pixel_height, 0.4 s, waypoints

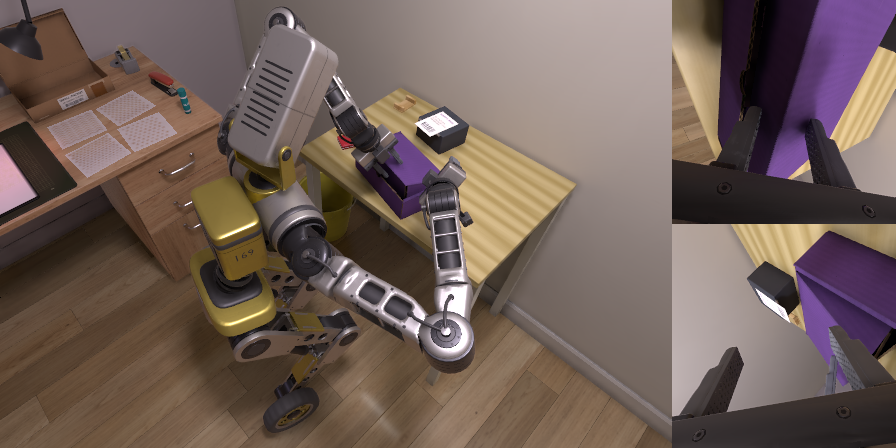R 252 763 777, 20 45 87, -55 79 -28, 80. L 142 829 878, 53 83 15, 73 -54 42, 42. Base. Camera 940, -1 77 63, 100 1 0

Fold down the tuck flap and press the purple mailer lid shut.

R441174177 L390167109492501515515 B500500500
